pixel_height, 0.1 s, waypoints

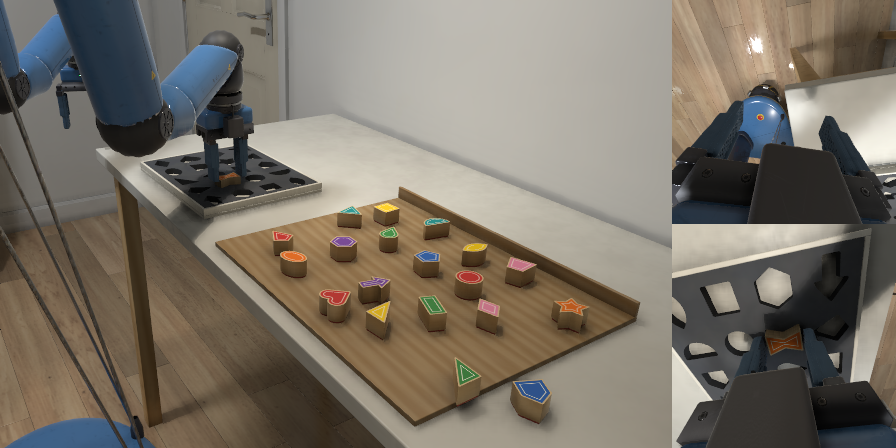R -200 417 1178, 0 100 0, -81 0 -58, 47. L -544 394 1436, 0 100 0, 97 0 23, 94. Base. Camera 462, 1 41 91, 100 -2 0

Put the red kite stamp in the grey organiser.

R227162065500500500500 L091120068500502500500 B500500500
